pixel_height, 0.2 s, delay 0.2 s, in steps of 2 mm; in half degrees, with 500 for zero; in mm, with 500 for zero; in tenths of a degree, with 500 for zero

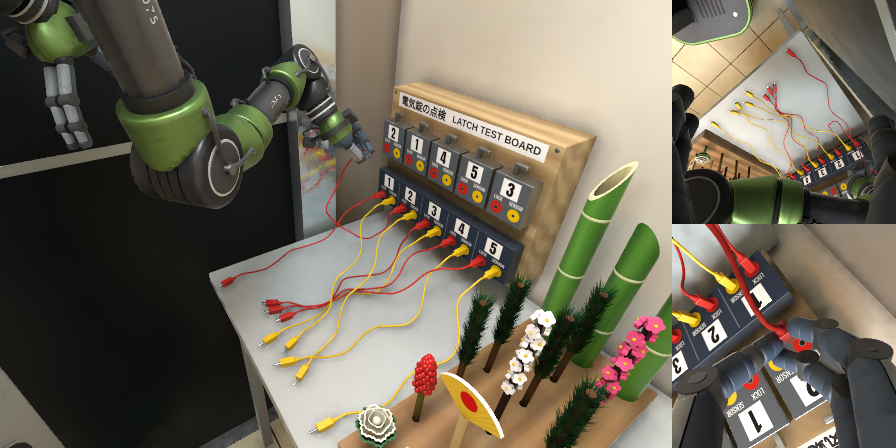R 66 344 803, 57 66 49, -21 -47 86, 0, tips 0 -9 144, 12 11 146, -12 -3 142. L -344 186 573, 21 97 9, 21 -14 97, 126, tips 0 75 145, 12 -74 147, -12 -74 147. Base. Camera 1370, 0 56 83, 100 0 0

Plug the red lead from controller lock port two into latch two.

R375147513500494501500t500510496i500480490m500499500 L110113592 B500500500
